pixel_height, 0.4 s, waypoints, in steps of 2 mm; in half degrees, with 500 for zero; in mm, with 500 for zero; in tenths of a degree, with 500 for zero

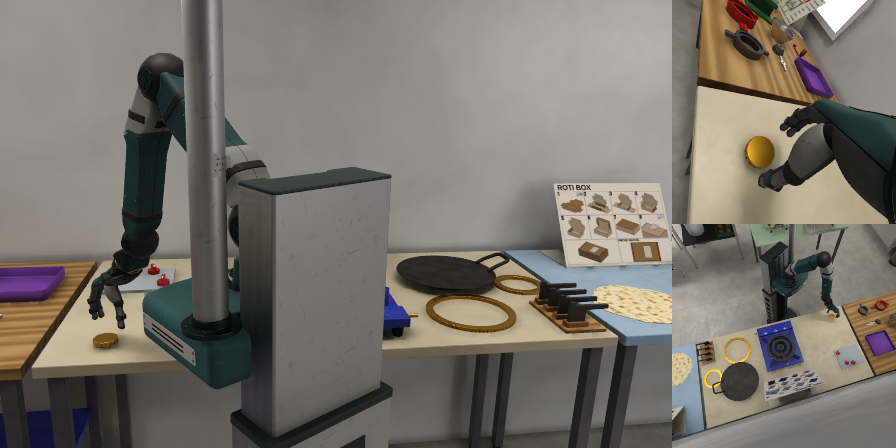R -512 580 1257, 0 100 0, -82 0 57, 72, tips 15 3 125, 24 90 125, 7 90 125. Base. Camera 1464, 1 26 97, 100 -3 0

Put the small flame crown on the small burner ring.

R104336419500498500501t500500500i500500500m500500500 B500500500
